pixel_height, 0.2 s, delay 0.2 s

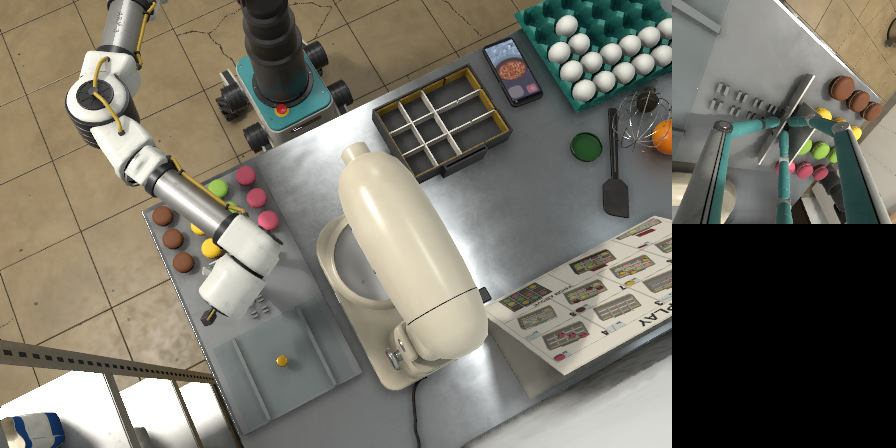R -233 1153 248, -16 94 31, -43 -34 84, 15, tips 0 -14 199, 12 7 199, -12 7 199. Base. Camera 1189, -3 96 28, 100 3 0

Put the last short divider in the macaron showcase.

R238267028500500500501t500500500i499500500m500500500
